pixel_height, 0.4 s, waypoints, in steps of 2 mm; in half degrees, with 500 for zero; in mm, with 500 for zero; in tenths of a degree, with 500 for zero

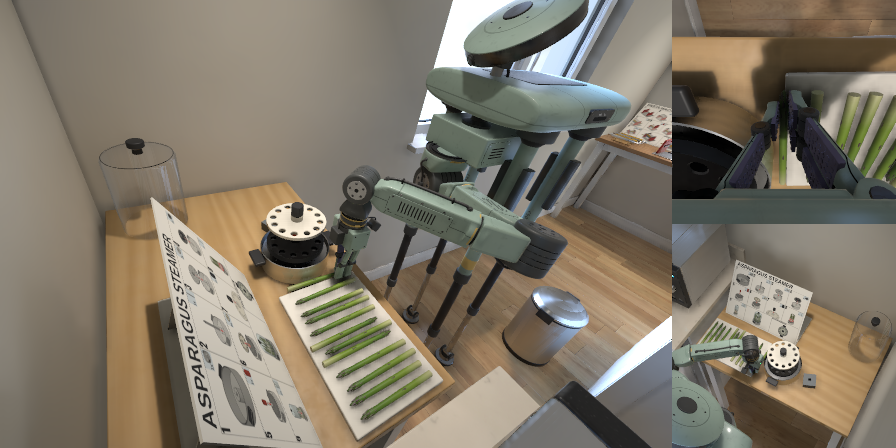R 82 551 563, -5 100 -4, 51 0 -86, 10. Base. Camera 1423, 7 59 81, 99 -12 0

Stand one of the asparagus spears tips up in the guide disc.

R342224499533462520497 B500500500
